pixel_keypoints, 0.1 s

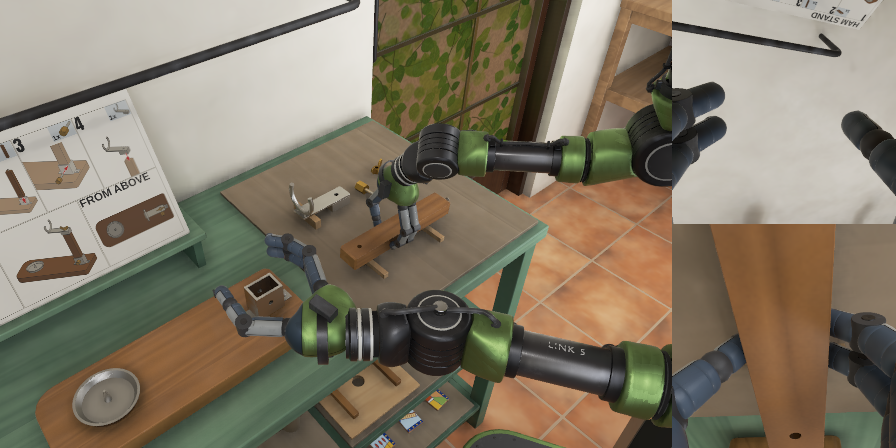R 104 17 1170, -12 79 60, 65 52 -56, 38, tips 0 -27 144, 12 29 147, -12 29 146. L -104 58 722, -77 -49 40, -63 61 -47, 72, tips 0 45 145, 12 -44 147, -12 -44 147. Base. Camera 859, -1 -74 -67

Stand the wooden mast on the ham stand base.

R548426443528483455546501469t500530487i500473491m500473491 L490650500390605501440536498t500500500i500500500m500500500 B500500500
